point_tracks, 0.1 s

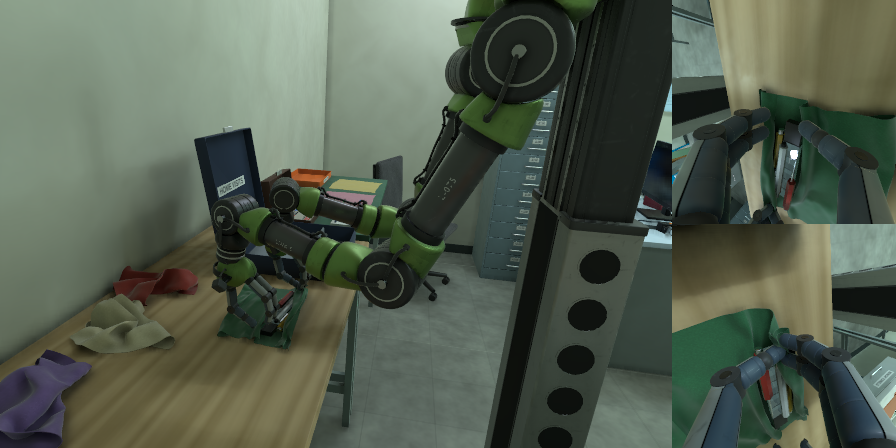R -93 154 1086, 41 90 13, 85 -33 -41, 0, tips 0 -7 144, 12 4 146, -12 2 146. L -164 203 910, 44 89 14, -85 36 39, 31, tips 0 25 145, 12 -23 147, -12 -24 147. Base. Camera 1356, 5 -95 -31
0: (279.2, 240.8, 1.070)
1: (296.0, 283.4, 1.090)
2: (302.3, 281.3, 1.082)
3: (0.000, -0.007, 0.144)
4: (0.012, 0.004, 0.146)
5: (-0.012, 0.002, 0.146)
10: (233.0, 268.6, 0.893)
11: (250.2, 320.0, 0.920)
12: (268.6, 313.6, 0.899)
13: (0.000, 0.025, 0.145)
14: (0.012, -0.023, 0.147)
15: (-0.012, -0.024, 0.147)
base: (0.000, 0.000, 0.000)

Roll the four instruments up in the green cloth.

0: (289.4, 240.0, 1.063)
1: (301.1, 283.7, 1.089)
2: (308.0, 282.4, 1.081)
3: (0.000, 0.021, 0.126)
4: (0.012, -0.018, 0.133)
5: (-0.012, -0.020, 0.133)
10: (236.2, 264.5, 0.883)
11: (249.3, 316.4, 0.915)
12: (268.8, 311.5, 0.898)
13: (0.000, 0.025, 0.146)
14: (0.012, -0.024, 0.147)
15: (-0.012, -0.023, 0.146)
